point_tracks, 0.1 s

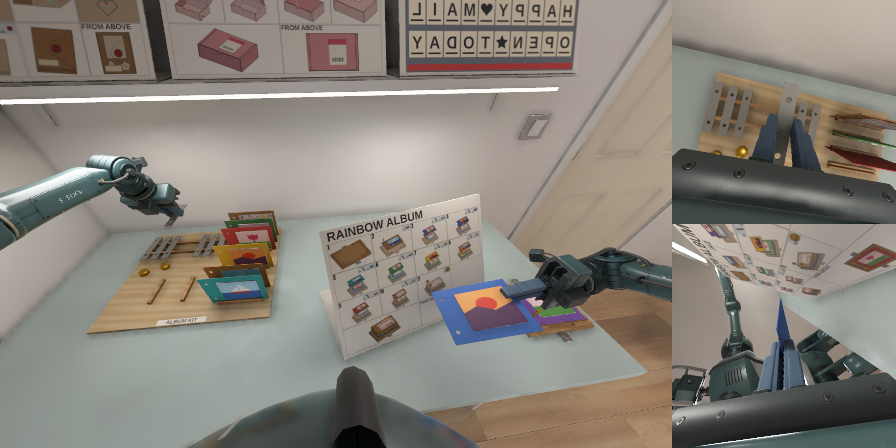R 343 140 446, -97 24 2, 20 75 63, 3. L -482 -35 668, -4 38 92, 99 -8 7, 18. Base. Head 4 39. Camera 560, 0 -78 -63
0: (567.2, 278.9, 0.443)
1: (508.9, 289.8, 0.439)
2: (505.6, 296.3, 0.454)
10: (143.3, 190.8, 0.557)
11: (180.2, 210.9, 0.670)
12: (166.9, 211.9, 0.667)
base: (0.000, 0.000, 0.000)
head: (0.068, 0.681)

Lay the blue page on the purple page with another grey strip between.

0: (567.2, 278.9, 0.443)
1: (508.6, 290.2, 0.440)
2: (505.8, 295.8, 0.452)
10: (143.2, 190.8, 0.557)
11: (178.5, 211.1, 0.669)
12: (168.5, 211.8, 0.667)
base: (0.002, -0.024, 0.004)
head: (0.068, 0.678)
